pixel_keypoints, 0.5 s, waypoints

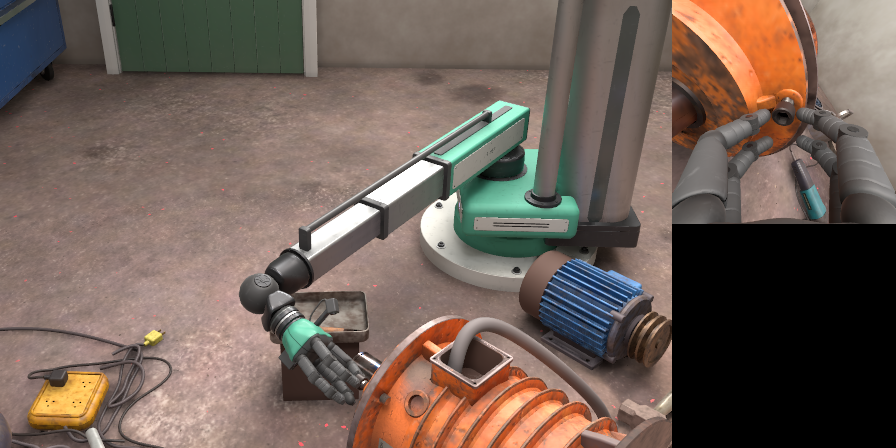R 24 275 1326, 66 61 -45, -38 -24 -89, 28, tips 18 -22 146, 18 22 146, -18 22 146, -18 -22 146. Camera 1184, -1 -86 -51

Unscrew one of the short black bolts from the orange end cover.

R468672500519746498509743502t500502500i500499500m500491500r500509500
